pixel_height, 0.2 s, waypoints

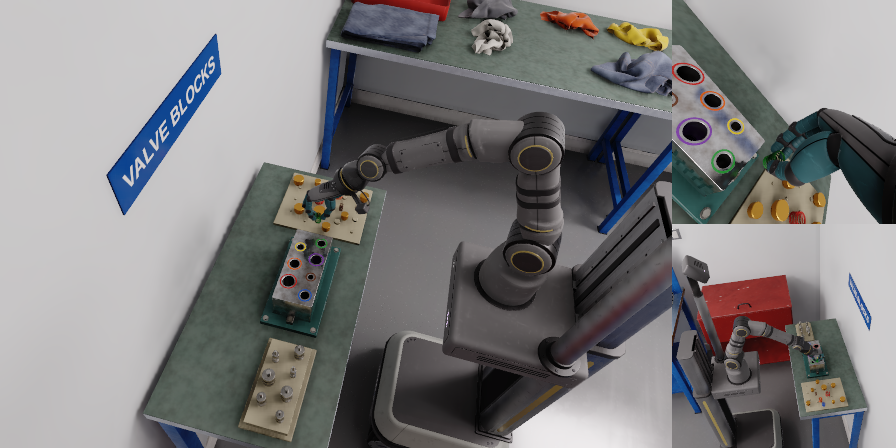R 35 872 709, 0 100 0, -99 0 15, 9, tips 13 30 104, 20 50 105, 5 52 105. Base. Camera 1018, 7 78 62, 100 -9 0

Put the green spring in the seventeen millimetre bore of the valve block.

R321230134500500500491t500509497i499495498m500495498 B500500500
